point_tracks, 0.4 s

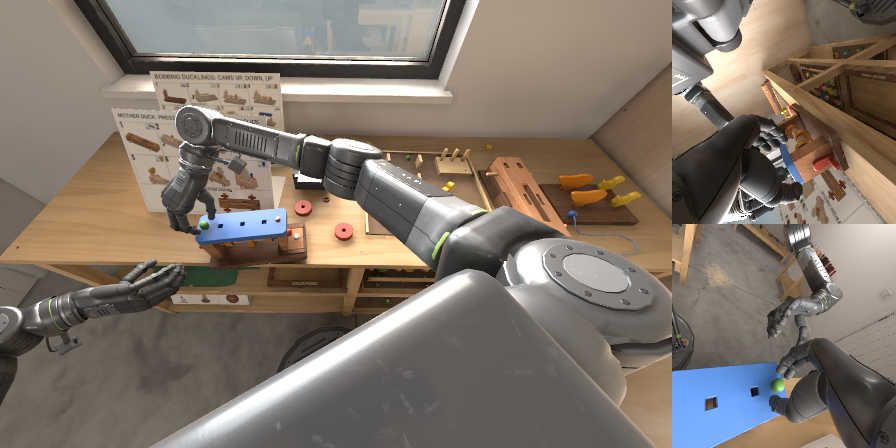R -324 -5 543, -11 55 83, -54 67 -52, 31, tips 15 24 125, 24 70 126, 6 70 126, -10 42 59, -22 41 53. L -390 104 513, 25 -59 76, -95 -31 7, 59, tips 15 -10 124, 22 -84 125, 4 -84 125, -12 -85 122, -27 -86 109. Base. Head -27 55. Camera 603, 1 -55 -83
0: (178.2, 187.0, 0.444)
1: (210.2, 214.2, 0.556)
2: (192.5, 228.0, 0.530)
3: (0.015, 0.024, 0.125)
4: (0.024, 0.070, 0.126)
5: (0.006, 0.070, 0.126)
6: (-0.010, 0.042, 0.059)
7: (-0.022, 0.041, 0.053)
10: (111.3, 316.3, 0.421)
11: (149.2, 262.9, 0.516)
12: (180.1, 274.1, 0.510)
13: (0.015, -0.010, 0.124)
14: (0.022, -0.084, 0.125)
15: (0.004, -0.084, 0.125)
16: (-0.012, -0.085, 0.122)
17: (-0.027, -0.086, 0.109)
base: (0.000, 0.000, 0.000)
head: (-0.475, 0.968)

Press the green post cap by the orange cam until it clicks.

0: (165.3, 186.9, 0.423)
1: (201.6, 215.0, 0.536)
2: (182.0, 230.0, 0.509)
3: (0.015, 0.023, 0.125)
4: (0.024, 0.071, 0.126)
5: (0.006, 0.071, 0.126)
6: (-0.010, 0.041, 0.065)
7: (-0.022, 0.040, 0.058)
10: (111.3, 316.4, 0.421)
11: (149.1, 263.0, 0.516)
12: (180.1, 274.2, 0.510)
13: (0.015, -0.010, 0.125)
14: (0.021, -0.084, 0.125)
head: (-0.476, 0.967)
